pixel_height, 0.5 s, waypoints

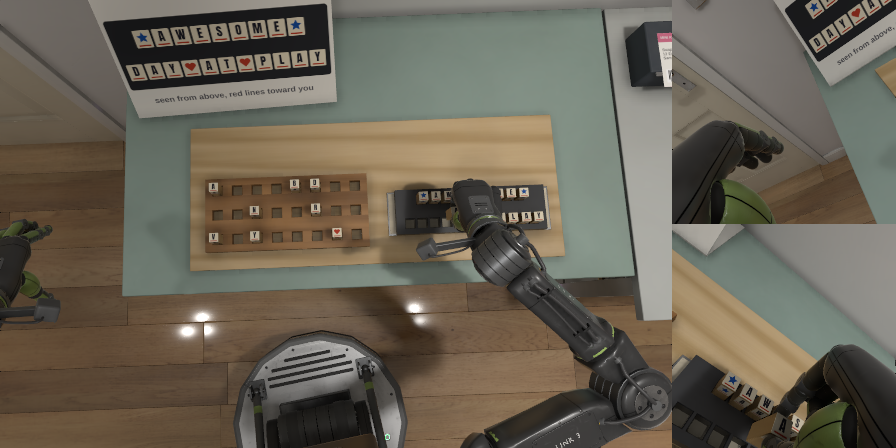R 214 939 170, 0 100 0, -4 0 100, 6, tips 15 31 124, 16 58 126, 6 45 63, -10 42 56, -22 42 51. L -459 816 59, 0 100 0, 20 0 -98, 96, tips 15 12 123, 21 -106 124, 4 -106 125, -13 -107 122, -28 -104 102. Base. Camera 1060, -1 99 15, 100 1 0

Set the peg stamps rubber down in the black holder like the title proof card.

R465215088500500500494t501516495i502485494m500500500r500500500l500500500 L046265244 B500500500
